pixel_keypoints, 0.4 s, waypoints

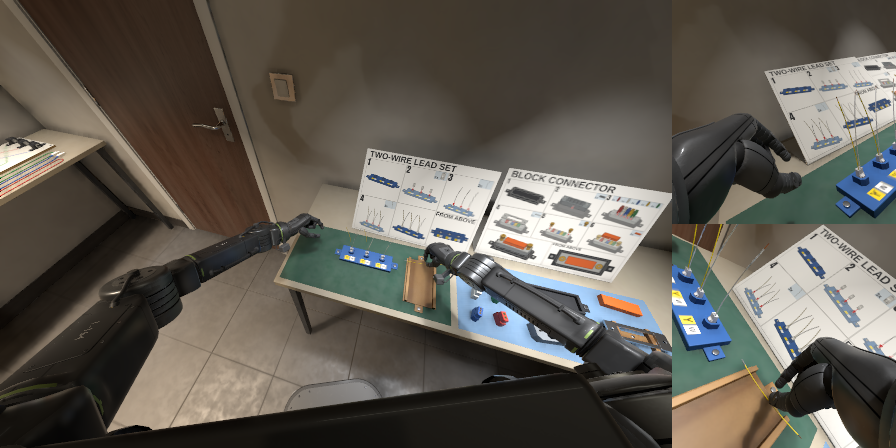R 297 120 728, -7 50 86, -17 -86 48, 1, tips 13 30 105, 14 49 105, 5 37 62, -9 34 55, -18 33 50. L -56 23 755, 68 38 63, -40 91 -12, 8, tips 13 -24 105, 13 -54 105, 5 -37 62, -8 -34 55, -18 -33 50. Base. Camera 696, 0 -63 -77

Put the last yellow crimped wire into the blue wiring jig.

R620526523597553517597549511t500500500m500500500l500500500 L454487500480516499485501501t501500500i500500500m500500499r500500500l500500500 B500500500
